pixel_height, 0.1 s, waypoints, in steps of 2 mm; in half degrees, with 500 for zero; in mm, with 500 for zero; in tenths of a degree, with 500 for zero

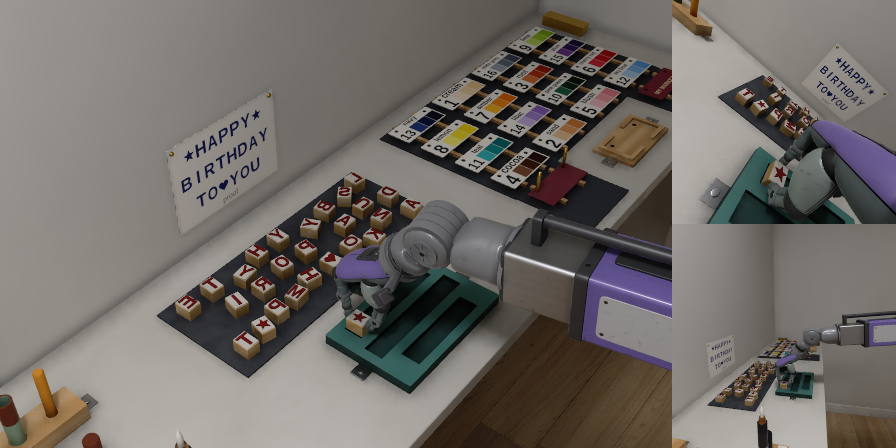R 16 902 886, 0 100 0, -76 0 65, 9, tips 15 25 122, 16 65 123, 7 32 70, -8 29 64, -17 31 57. Base. Camera 1743, -1 64 77, 100 2 0

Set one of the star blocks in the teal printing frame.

R357317418500498500491t501512497i501490498m500499501r500500499l501500501 B500501500
